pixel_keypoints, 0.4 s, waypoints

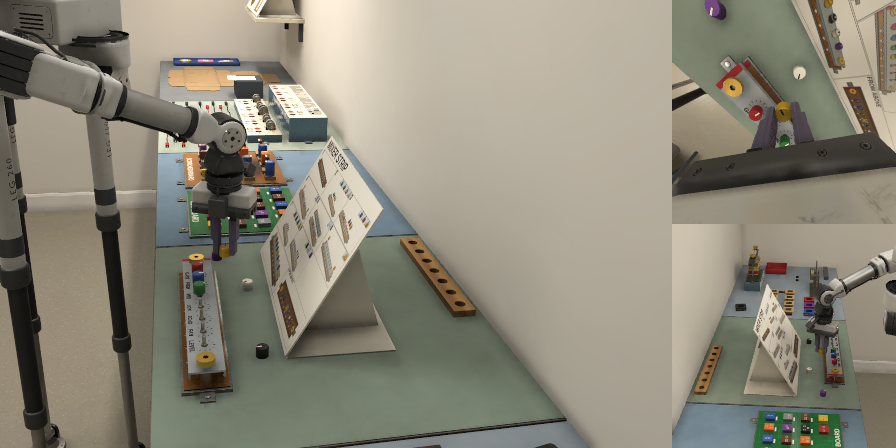R -211 44 1348, -5 92 40, 98 12 -15, 21. Base. Camera 670, 4 -92 -39

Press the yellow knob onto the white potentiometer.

R379458467377546470383551465 B500500500
